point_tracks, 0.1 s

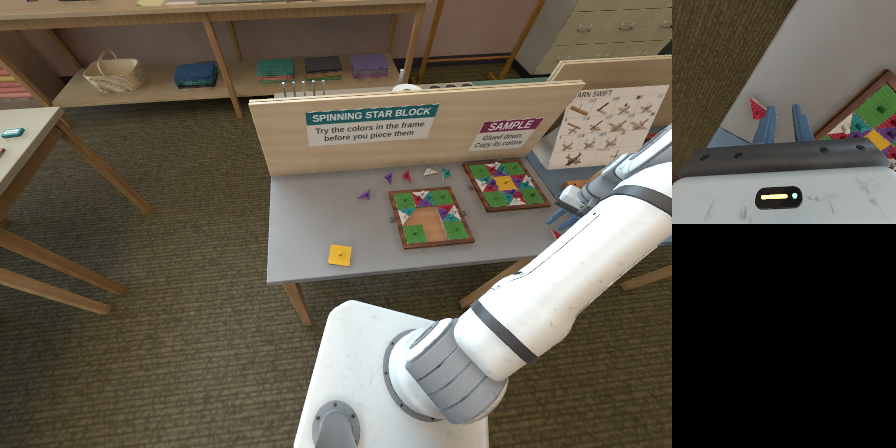R 678 -2 781, -1 53 85, -75 -57 35, 22. Base. Camera 736, 0 -54 -84
0: (589.4, 198.3, 0.680)
1: (563.2, 226.2, 0.774)
2: (548.8, 218.5, 0.789)
base: (0.000, 0.000, 0.000)

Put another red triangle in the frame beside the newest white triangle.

0: (604.6, 203.0, 0.683)
1: (577.0, 230.2, 0.777)
2: (562.5, 222.5, 0.792)
base: (0.000, 0.000, 0.001)
